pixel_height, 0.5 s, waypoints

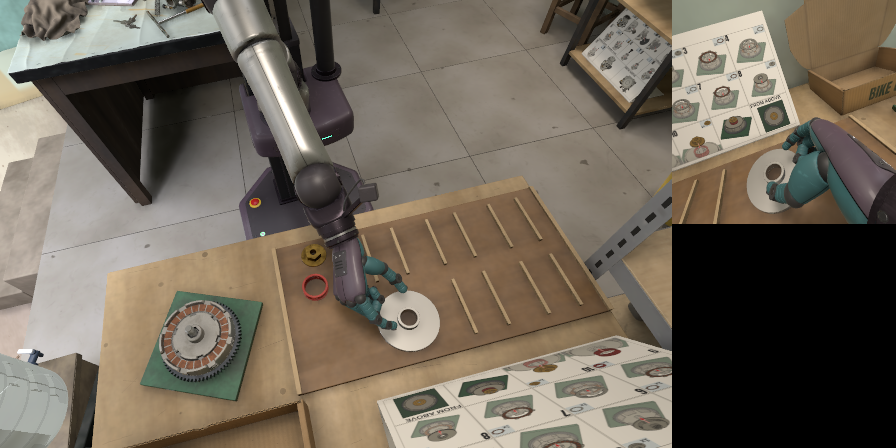R 60 625 234, 72 65 -25, -33 0 -94, 33, tips 15 14 124, 15 80 125, 6 43 74, -10 40 66, -21 39 60. Camera 689, -5 84 54, 100 6 0

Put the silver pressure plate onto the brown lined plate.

R406316030501499500499t500500500i500500500m500500500r500500500l500500500
